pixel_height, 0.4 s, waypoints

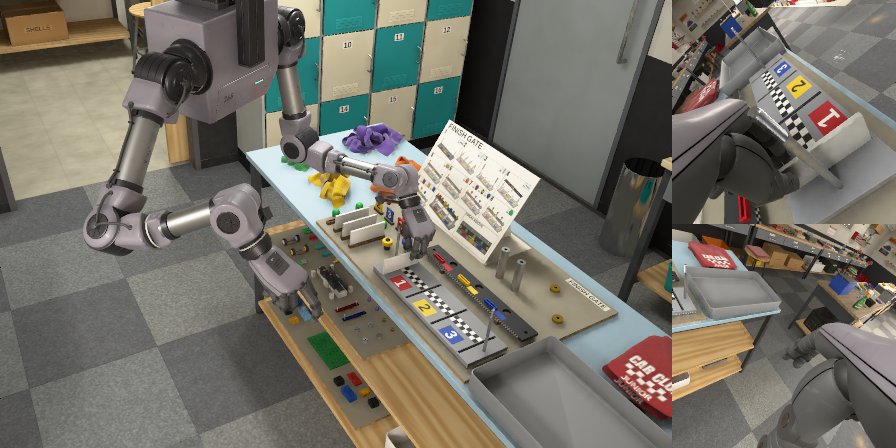R -51 873 987, 5 99 10, 86 1 -51, 96, tips 15 -12 123, 26 105 124, 5 106 125, -11 40 66, -27 38 60. L 268 1130 1506, 1 100 -2, -47 2 89, 3, tips 15 -37 125, 21 -55 126, 5 -55 126, -12 -43 55, -28 -40 51. Base. Camera 1203, 2 57 82, 100 -4 0

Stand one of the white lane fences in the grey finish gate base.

R291302330t500500500r500500500l500500500 L411253071500500500509t500505500i501494500m500493500r500500501l500500500
